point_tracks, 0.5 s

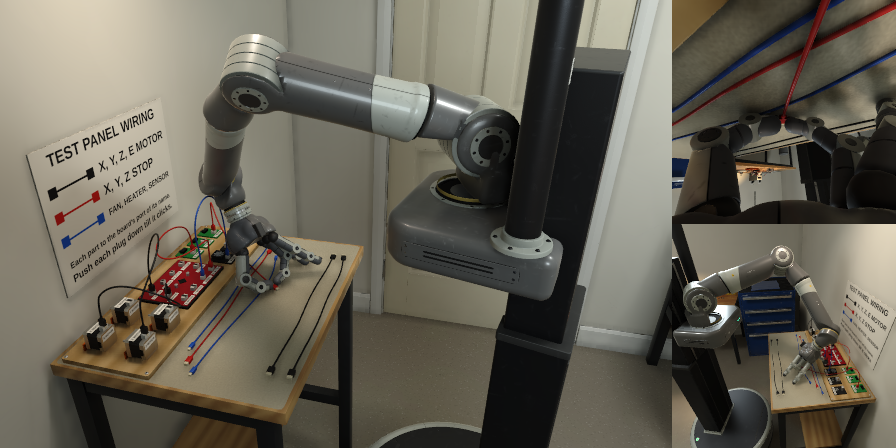R -142 143 1237, 43 89 12, 71 -42 57, 3, tips 0 -16 157, 30 119 161, 0 11 160, -30 115 165. Base. Camera 694, -1 -89 -45
0: (250.6, 238.6, 1.223)
1: (270.1, 286.9, 1.230)
2: (277.8, 282.0, 1.244)
3: (0.000, -0.016, 0.157)
4: (0.030, 0.119, 0.161)
5: (0.000, 0.011, 0.160)
6: (-0.030, 0.115, 0.165)
base: (0.000, 0.000, 0.000)

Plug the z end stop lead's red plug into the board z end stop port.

0: (251.0, 235.1, 1.219)
1: (271.2, 283.2, 1.227)
2: (278.0, 278.9, 1.239)
3: (0.000, -0.012, 0.156)
4: (0.030, 0.115, 0.165)
5: (0.000, 0.007, 0.158)
6: (-0.030, 0.117, 0.164)
